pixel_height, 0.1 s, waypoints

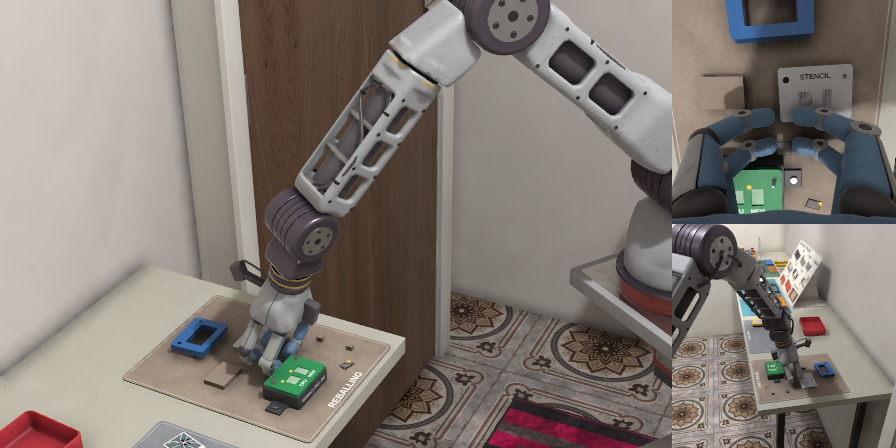R -131 966 1310, -24 96 13, 47 -1 88, 16, tips 18 -16 131, 18 16 131, -18 16 131, -18 -16 131. Camera 970, -2 49 87, 100 4 0

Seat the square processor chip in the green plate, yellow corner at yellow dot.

R270357003500500500492t500504500i500497500m500497500r500503500
